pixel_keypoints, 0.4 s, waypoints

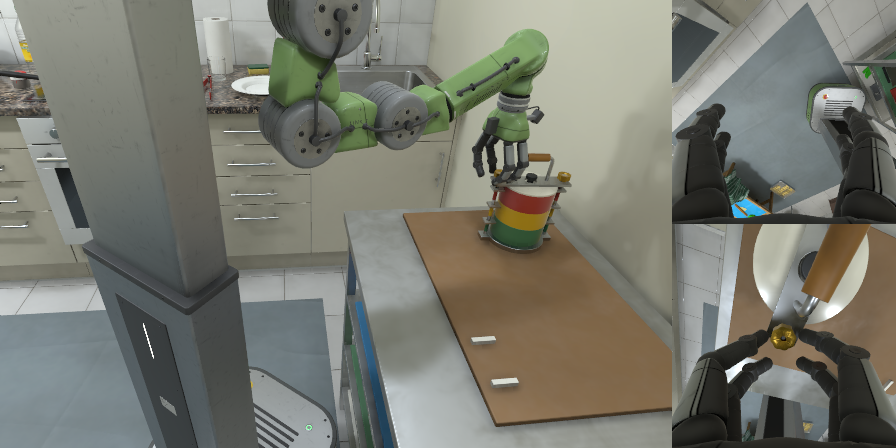R 352 -110 974, -2 83 56, 43 51 -74, 33, tips 18 -24 147, 18 24 147, -18 22 146, -18 -22 146. L -462 -338 1261, -3 83 56, 83 33 -44, 126, tips 18 74 147, 18 -74 147, -18 -74 147, -18 74 147. Base. Camera 629, 3 -83 -56

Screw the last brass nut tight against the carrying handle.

R670347500650418497664431503t500504500i500496500m500497501r500503500 L331258500356331500322315500 B500500500
